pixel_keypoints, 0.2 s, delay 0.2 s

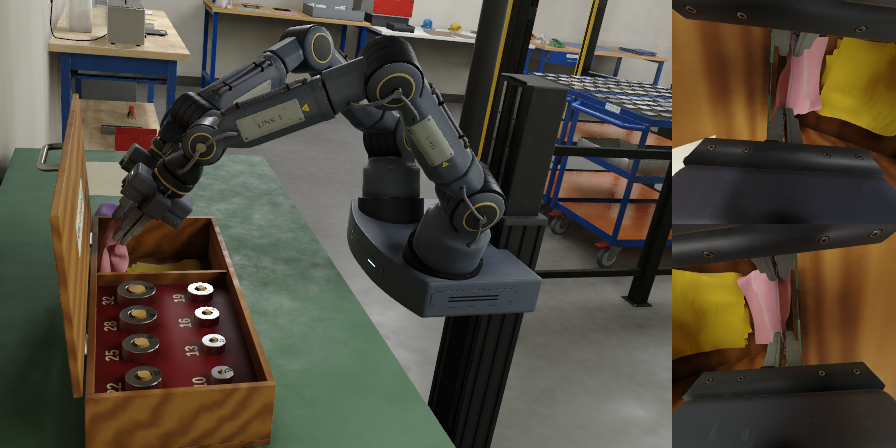R -387 -15 1251, -59 81 -1, -71 -53 -47, 5. L -362 19 1173, -68 69 24, 70 53 47, 2. Base. Camera 616, 12 -92 -37

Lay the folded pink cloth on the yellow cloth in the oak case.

R338412508306498509292484507 L344448507308527508293514506
